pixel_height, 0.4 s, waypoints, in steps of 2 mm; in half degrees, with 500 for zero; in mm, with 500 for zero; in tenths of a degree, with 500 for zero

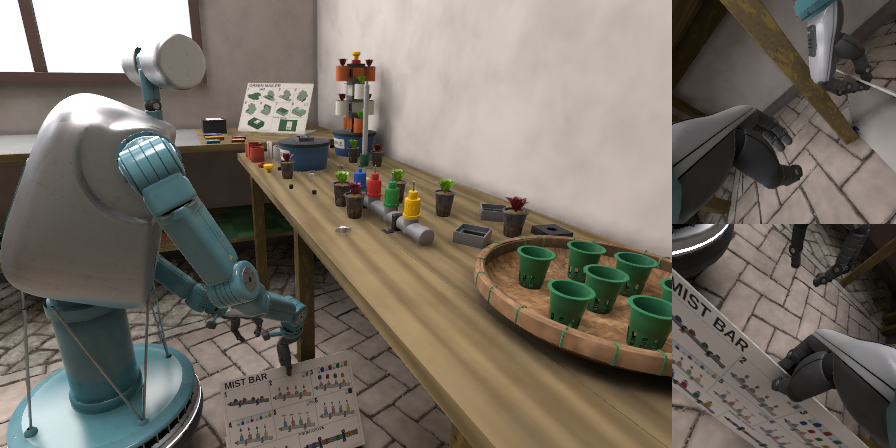R -140 838 987, 15 92 -36, -36 39 85, 0, tips 14 39 123, 22 51 125, 7 51 125. L -280 796 1107, 15 98 9, -85 17 -50, 33, tips 15 -23 124, 24 -71 126, 6 -71 126. Base. Camera 1078, 0 34 94, 100 -1 0

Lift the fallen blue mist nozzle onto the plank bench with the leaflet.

R287370120500500500500t502529485i497483492m498484490 L248334141500500500501t500500500 B500500500
